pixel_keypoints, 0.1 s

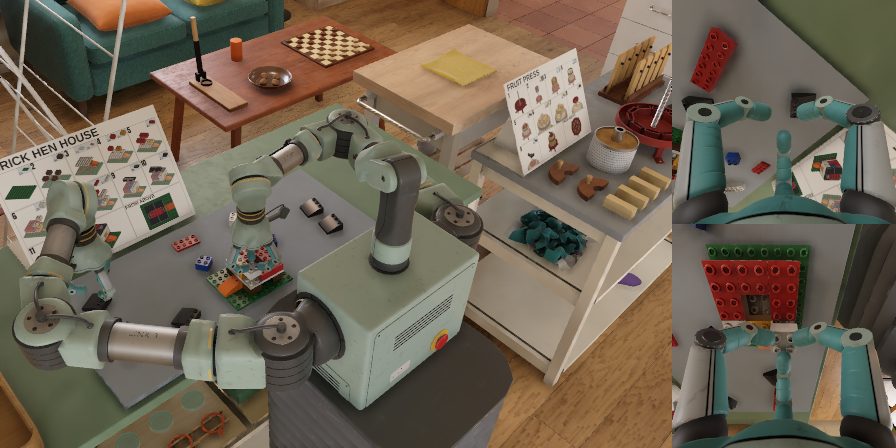R -188 96 1462, -6 75 66, 21 65 -73, 22, tips 0 -19 133, 17 9 132, -16 9 133. L -501 138 1355, -5 76 65, -95 16 -26, 32, tips 0 24 132, 21 -12 132, -20 -12 132. Base. Camera 1965, 6 -76 -65

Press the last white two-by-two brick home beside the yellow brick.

R415509505416561501418574509t500509494i486492490m515492489 L250534500246600499276593501t500500500i499500500m500500500 B500500500
